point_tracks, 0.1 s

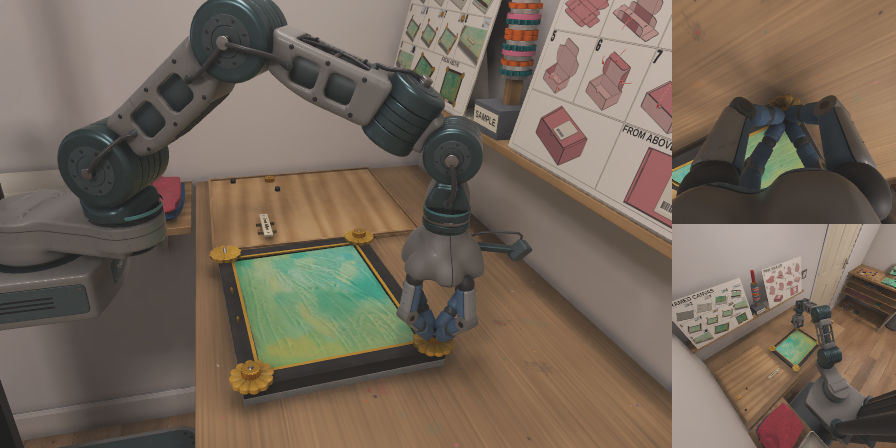R 140 145 754, 0 90 43, -84 23 -49, 8, tips 0 -12 153, 16 0 154, 0 15 154, -11 0 153. Base. Camera 520, 1 -90 -44
0: (441.6, 251.1, 0.701)
1: (441.2, 322.2, 0.761)
2: (426.4, 328.6, 0.747)
3: (0.000, -0.012, 0.153)
4: (0.016, 0.000, 0.154)
5: (0.000, 0.015, 0.154)
6: (-0.011, 0.000, 0.153)
base: (0.000, 0.000, 0.000)

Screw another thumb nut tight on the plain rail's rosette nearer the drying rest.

0: (440.5, 260.1, 0.704)
1: (438.8, 331.6, 0.760)
2: (427.0, 335.2, 0.753)
3: (0.000, 0.009, 0.139)
4: (-0.019, 0.000, 0.127)
5: (0.000, -0.022, 0.125)
6: (0.022, 0.000, 0.126)
